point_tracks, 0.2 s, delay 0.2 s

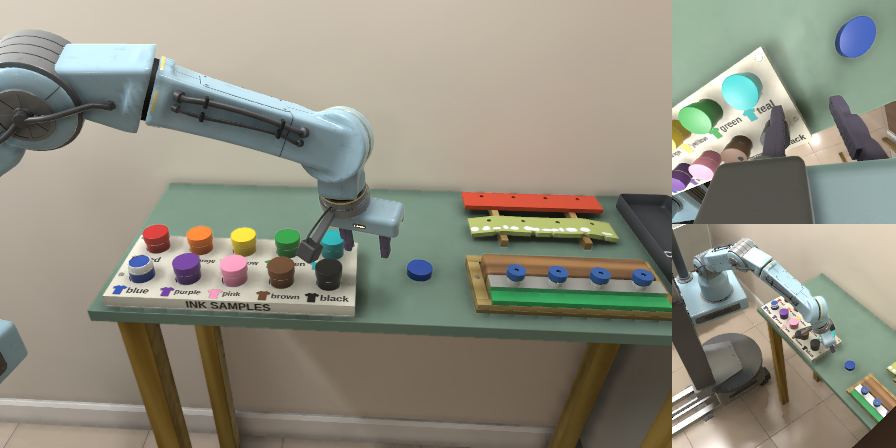R 25 28 781, 13 66 74, 93 17 -31, 46. Base. Camera 535, 0 -83 -56
0: (341.9, 184.9, 0.692)
1: (331.0, 237.8, 0.792)
2: (372.2, 245.8, 0.771)
base: (0.000, 0.000, 0.000)

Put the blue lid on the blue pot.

0: (383.7, 203.1, 0.711)
1: (378.4, 238.7, 0.824)
2: (416.7, 251.3, 0.795)
